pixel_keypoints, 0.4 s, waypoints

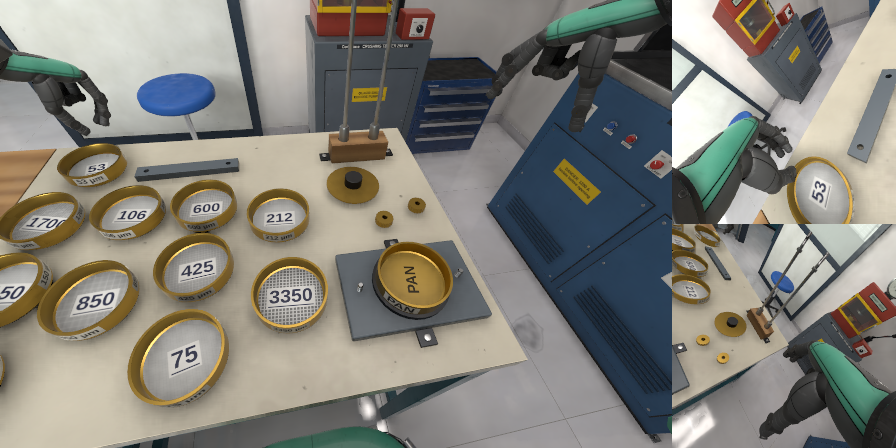R 280 -168 393, -4 64 77, -63 -61 48, 96, tips 15 -12 123, 24 105 124, 6 106 125, -10 40 66, -21 39 60. L -456 -188 519, -4 62 78, -34 73 -60, 20, tips 15 -30 124, 24 -64 125, 7 -64 125, -10 -40 66, -21 -39 59. Base. Camera 1182, 5 -63 -77

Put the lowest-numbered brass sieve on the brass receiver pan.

R760161500t500500500i500500500m499500500r500500500l500499501 L228281572263385557281365561t500500501i500501500m500501500r500500500l500499499 B500500500
